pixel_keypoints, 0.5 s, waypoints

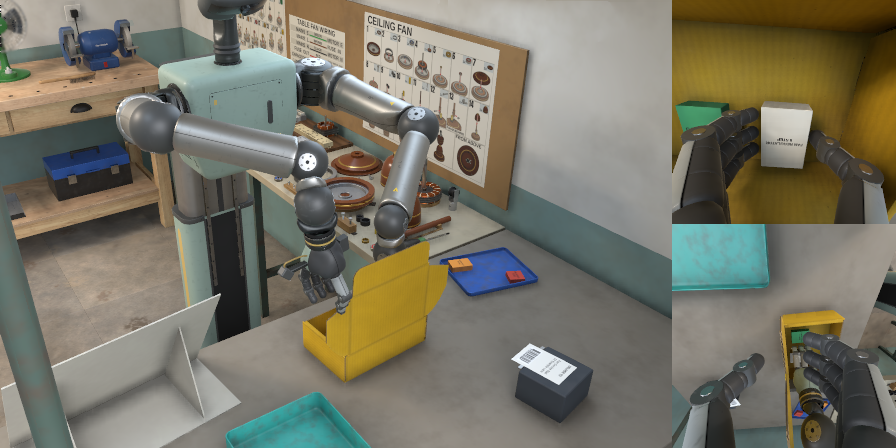R -10 151 1346, 12 80 59, -60 -42 69, 44, tips 0 -32 145, 23 30 146, 0 30 147, -23 30 146. L 120 269 1603, 0 88 48, 81 -28 52, 58, tips 0 38 145, 23 -37 146, 0 -37 146, -23 -37 147. Base. Camera 1834, 0 -87 -48

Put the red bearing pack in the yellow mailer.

R486541500502620502486599498t500500500i500500500m500500500r500500500 L547572485556627485533643487t500497500i500501500m500501500r500500500 B500500499
